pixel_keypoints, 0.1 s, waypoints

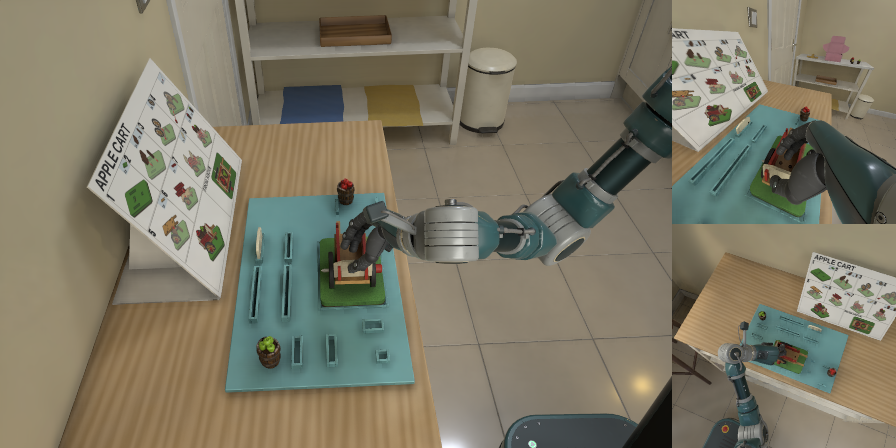R 27 51 897, -53 61 60, -8 -73 68, 30, tips 15 24 124, 24 69 125, 6 70 126, -10 40 64, -22 40 58. Base. Camera 750, -2 -74 -67

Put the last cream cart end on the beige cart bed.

R544459507506552499500514503t500500500i500500500m500500500r500500501l500500500 B501500500
